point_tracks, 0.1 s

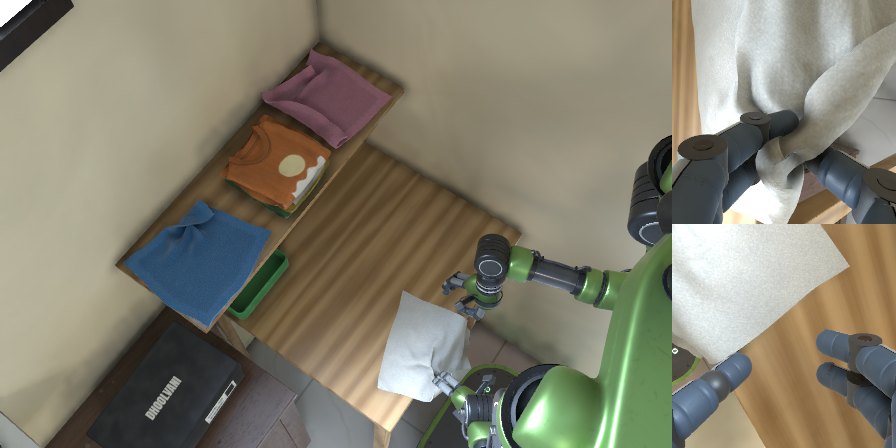R 298 184 1689, -36 25 90, -54 -84 2, 40, tips 0 -29 145, 12 28 146, -12 28 146. L 259 383 1674, -41 -27 87, 57 66 48, 0, tips 0 8 144, 12 0 146, -12 -3 146. Base. Camera 2493, -4 -44 -90
0: (483.1, 290.1, 1.581)
1: (462.9, 308.2, 1.689)
2: (449.5, 287.6, 1.690)
3: (0.000, -0.029, 0.145)
4: (0.012, 0.028, 0.146)
5: (-0.012, 0.028, 0.146)
10: (469.9, 404.5, 1.570)
11: (443.2, 382.2, 1.679)
12: (439.1, 377.6, 1.669)
13: (0.000, 0.008, 0.144)
14: (0.012, 0.000, 0.146)
15: (-0.012, -0.003, 0.146)
base: (0.000, 0.000, 0.000)

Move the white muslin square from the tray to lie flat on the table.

0: (465.4, 293.7, 1.578)
1: (449.3, 313.5, 1.685)
2: (438.7, 291.1, 1.693)
13: (0.000, -0.022, 0.125)
14: (0.012, 0.024, 0.131)
15: (-0.012, 0.020, 0.132)
